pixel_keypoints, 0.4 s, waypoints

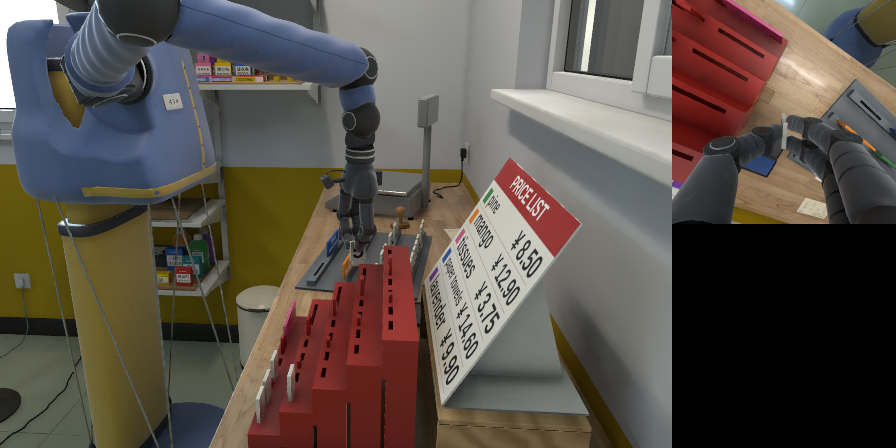R 47 36 1209, -1 93 36, -35 -34 87, 0, tips 0 -11 176, 15 11 177, -15 11 177. Base. Camera 586, -1 -95 -30

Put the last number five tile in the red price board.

R503452451503537452504532454t500523487i500481491m500481491 B500500500
